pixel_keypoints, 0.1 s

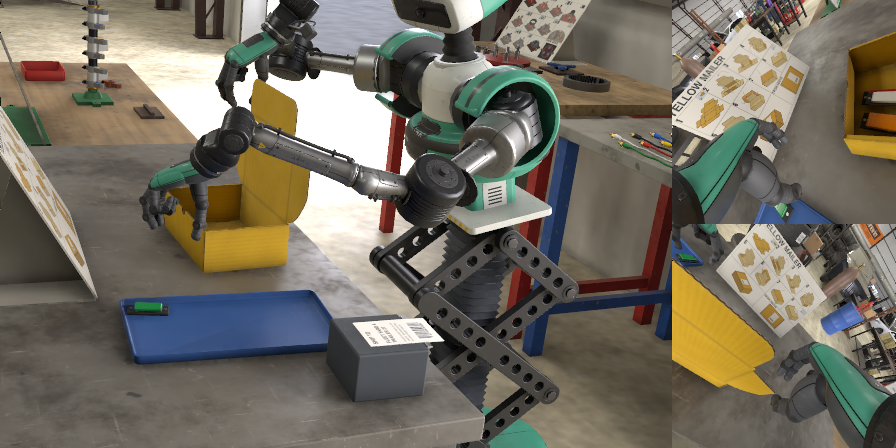R -189 -253 1956, -14 88 45, -90 7 -43, 28, tips 15 26 124, 23 68 125, 6 69 125, -10 40 66, -21 40 59. L -266 4 1610, -13 92 37, 90 26 -35, 62, tips 14 -8 124, 24 -85 126, 6 -86 125, -10 -40 66, -21 -39 60. Base. Camera 688, 9 -94 -34

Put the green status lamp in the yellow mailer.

R412227500416312499396313501t500500500i500500500m500500500r500500500l499500499 L338412483358523486309508479t500500500i500500500m500500500r500499500l500500500 B500500500
